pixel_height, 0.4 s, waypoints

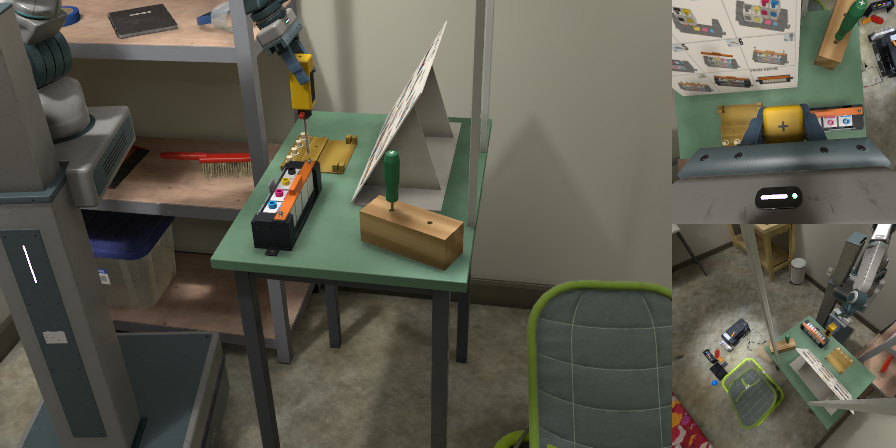R -96 578 1451, 46 88 -11, -23 -1 -97, 42. Base. Camera 856, -3 54 84, 100 6 0

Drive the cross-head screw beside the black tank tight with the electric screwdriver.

R305078266501500500491 B500500500
